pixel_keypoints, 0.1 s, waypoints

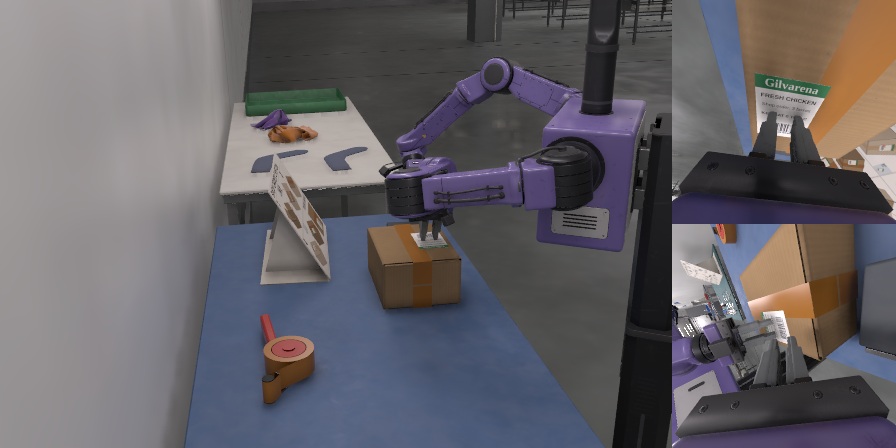R 229 -56 1955, 4 83 -55, 4 55 83, 12. L 244 26 1854, -1 71 71, -99 7 -8, 22. Base. Camera 822, -4 -94 -35

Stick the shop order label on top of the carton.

R578376509576421508578440526 L595463502581513502600511502 B500500500
